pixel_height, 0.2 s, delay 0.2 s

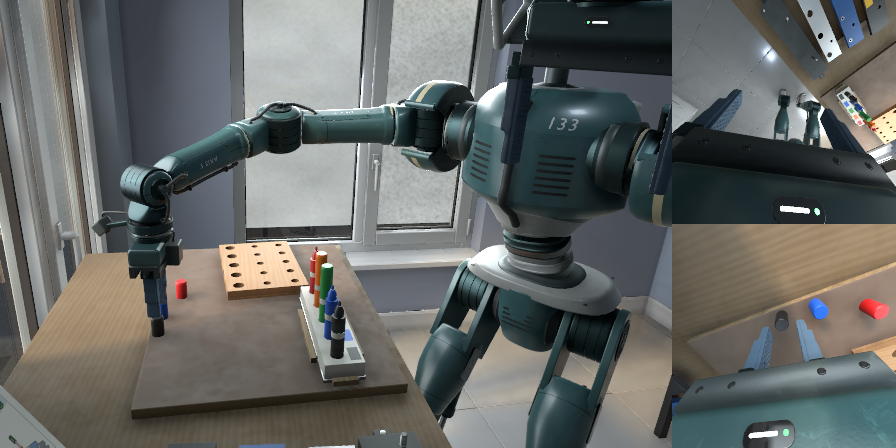R -285 434 778, 0 100 1, -8 -1 100, 35. L 206 86 417, 0 100 0, -71 0 70, 110. Base. Camera 509, 1 34 94, 100 -4 0

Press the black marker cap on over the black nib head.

R156305071500500501500 L579162423
